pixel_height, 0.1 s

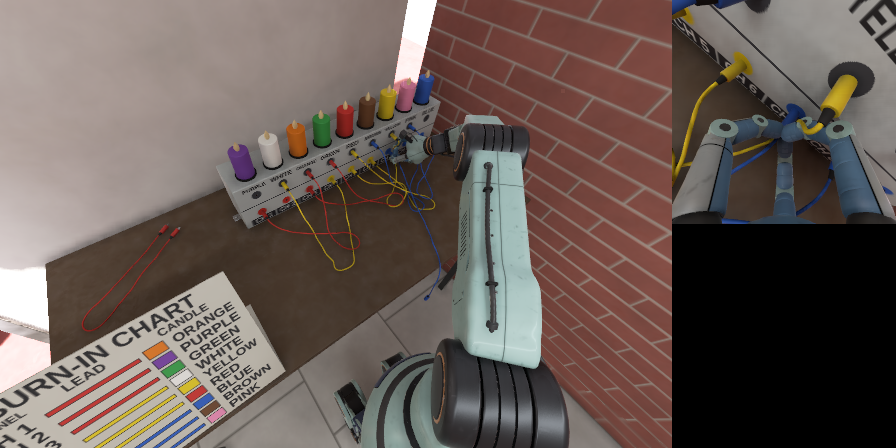R 211 658 793, -58 64 50, 64 -1 77, 0, tips 0 -9 134, 4 3 131, -8 6 135. Base. Head -28 54. Camera 711, 0 81 59, 100 0 0

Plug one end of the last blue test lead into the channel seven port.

R393154052500500500504t500515489i486492488m518488483 B500500500
